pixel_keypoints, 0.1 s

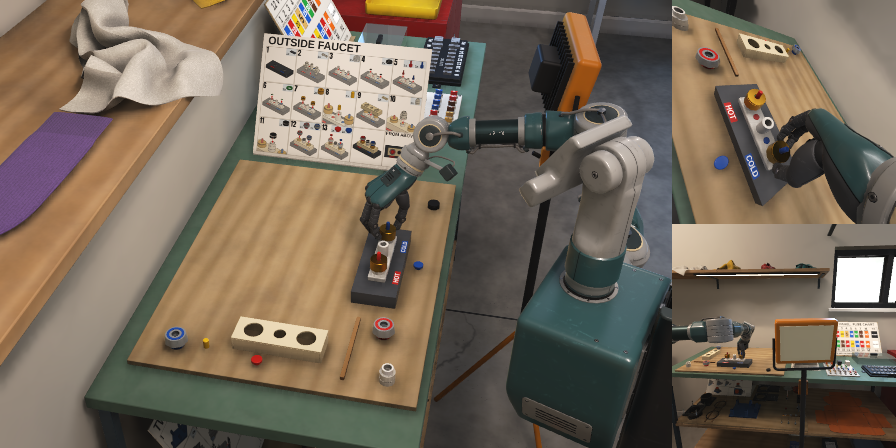R 106 10 1753, 2 79 61, -91 26 -32, 31, tips 11 22 124, 24 71 126, 4 65 124, -10 43 56, -22 42 51. Base. Camera 1152, 0 -80 -60

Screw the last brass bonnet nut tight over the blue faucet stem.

R551436500562501501538513499t504497500i500504500m502509501r500499503l501498504 B500500500
